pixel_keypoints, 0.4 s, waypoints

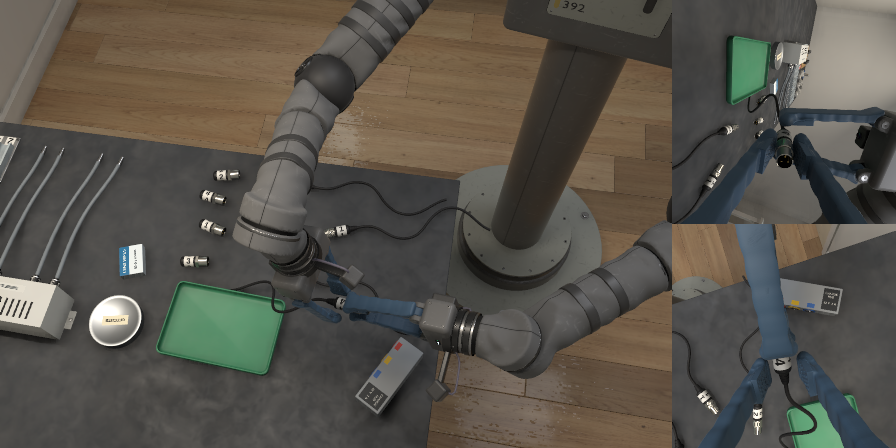R -3 122 1058, 33 49 81, -32 86 -39, 30. L 32 130 1046, -89 -15 42, -31 -48 -82, 17. Camera 1167, -7 -44 -90

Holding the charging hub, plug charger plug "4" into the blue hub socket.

R452561516497592503487635504 L592647500520614512520631489
